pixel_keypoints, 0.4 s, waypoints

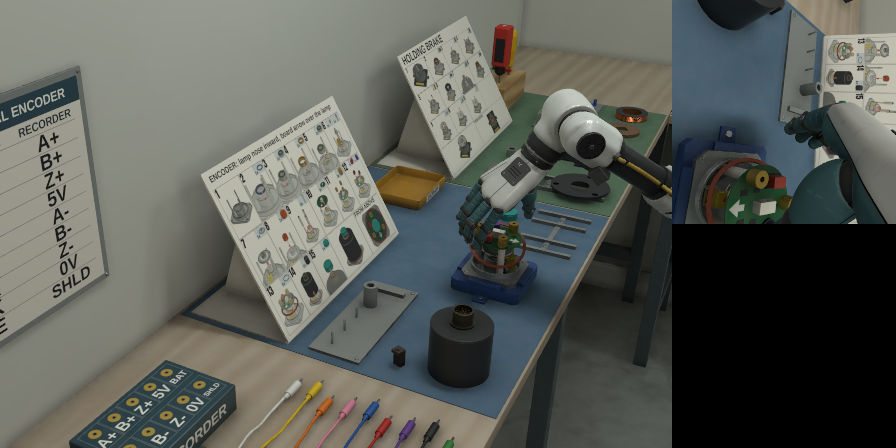R 280 5 1438, -2 62 78, -85 40 -34, 96, tips 15 -12 123, 21 106 124, 4 106 125, -12 107 122, -28 104 102. Base. Camera 797, 0 -89 -46

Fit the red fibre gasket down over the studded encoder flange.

R674442514692488512636528517t501500500i499500500m500500500r500500500l500500500 B500500500
